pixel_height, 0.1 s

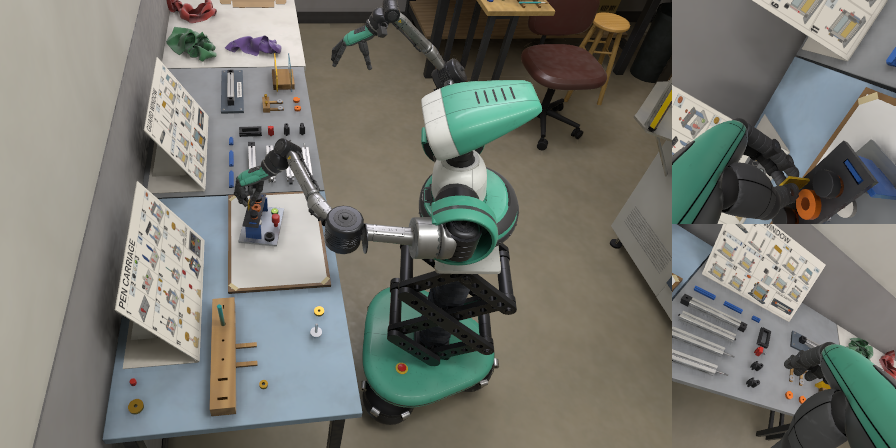R 115 958 1620, 0 100 -1, -99 0 11, 96, tips 15 -12 123, 21 106 124, 4 106 125, -13 107 122, -28 104 102. L -192 1178 1171, -8 96 -27, 99 5 -11, 1, tips 15 -39 125, 23 -55 126, 6 -55 125, -10 -42 56, -22 -41 51. Base. Camera 1286, 5 73 68, 100 -6 0

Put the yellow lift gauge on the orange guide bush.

R351064329 L248201108500500500504t500501500i500497500m500497500r500501501l500500500 B500500500
